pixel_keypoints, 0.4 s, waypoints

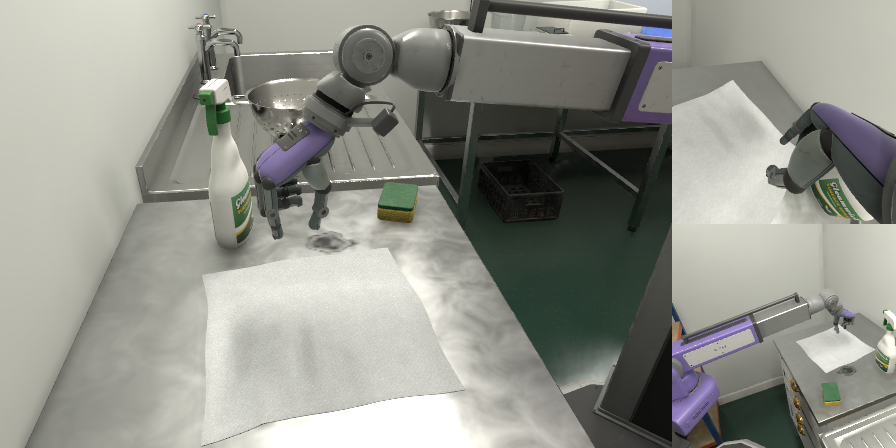R -56 2 662, 4 85 53, -92 24 -32, 19, tips 15 18 122, 15 69 123, 6 36 86, -9 31 78, -19 32 70. Camera 1379, -1 -85 -52

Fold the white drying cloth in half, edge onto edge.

R400464472423583469403588480t501515497i502489498m501499498r500499498l501500499
